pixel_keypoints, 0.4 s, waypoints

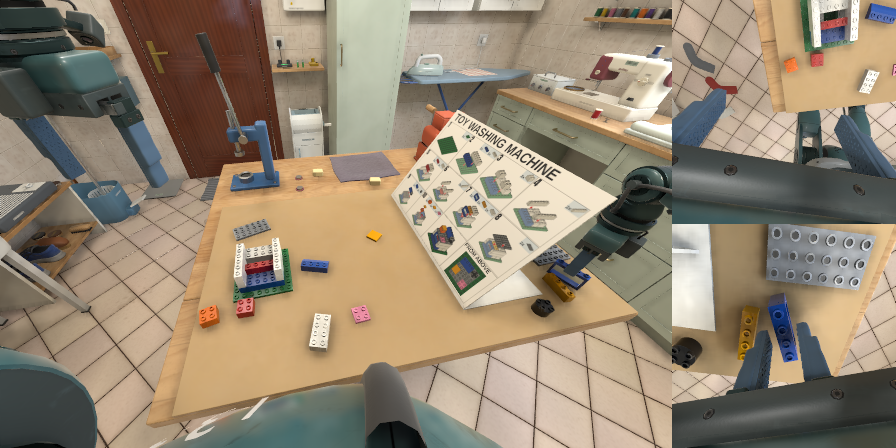R 526 93 541, 0 75 66, 84 -36 41, 26. L -274 -65 302, 0 75 66, 99 11 -12, 110. Base. Camera 488, 0 -75 -66

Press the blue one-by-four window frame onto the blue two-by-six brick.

R773509518 B500500500
